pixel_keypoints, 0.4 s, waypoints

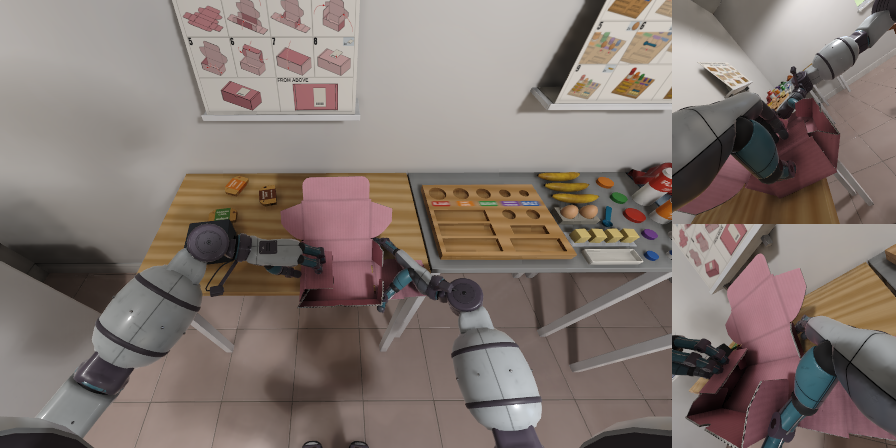R 94 142 775, -93 28 26, -7 -79 61, 119, tips 20 -45 129, 30 160 131, 6 160 132. L -77 122 719, 44 45 78, -89 33 32, 44, tips 21 -25 153, 29 -87 154, 6 -91 154. Base. Head 0 52. Camera 718, 0 -62 -79

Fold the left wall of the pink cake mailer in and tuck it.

R573558492534607496528542497t502513512i500490509m500484514 L444545508461573506480565511t500500500i501500501m500500500 B500500500 E499500
